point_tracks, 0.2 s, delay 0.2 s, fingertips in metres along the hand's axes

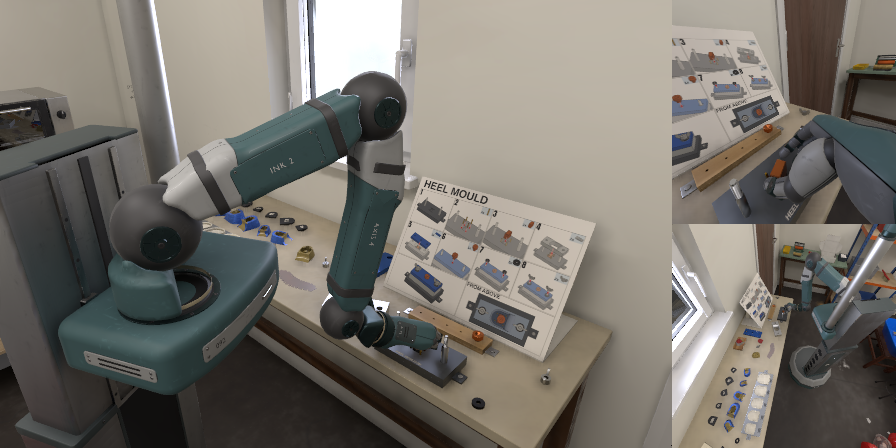R 172 233 974, 25 35 90, 94 13 -31, 21, tips 15 22 124, 15 72 125, 6 43 74. Base. Camera 682, -2 -90 -43
0: (412.8, 327.7, 0.866)
1: (408.9, 334.7, 0.981)
2: (428.8, 338.7, 0.968)
3 thumb: (0.015, 0.022, 0.124)
4 index: (0.015, 0.072, 0.125)
5 middle: (0.006, 0.043, 0.074)
base: (0.000, 0.000, 0.000)

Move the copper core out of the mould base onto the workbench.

0: (412.6, 329.5, 0.868)
1: (410.0, 336.6, 0.982)
2: (427.2, 340.0, 0.971)
3 thumb: (0.015, 0.026, 0.124)
4 index: (0.015, 0.068, 0.125)
5 middle: (0.006, 0.043, 0.075)
